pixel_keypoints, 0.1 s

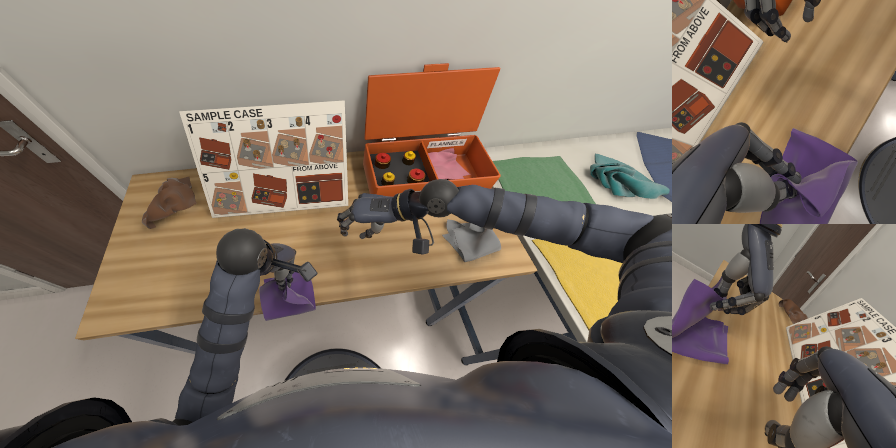R 47 21 650, -26 46 85, -94 -31 -12, 28, tips 15 25 124, 24 69 125, 6 69 125, -10 40 66, -22 39 59. L -121 136 604, -10 77 63, -27 59 -76, 0, tips 14 -42 125, 25 -49 125, 6 -52 126, -10 -43 56, -22 -42 51. Base. Head -8 58. Camera 1526, 0 -53 -85

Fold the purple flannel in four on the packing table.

R536474500528516501508505500i500500500m500500500l501500499 L445528507445590503449580503t508455473i492522488m498522486r500500500l501501501 B500500500
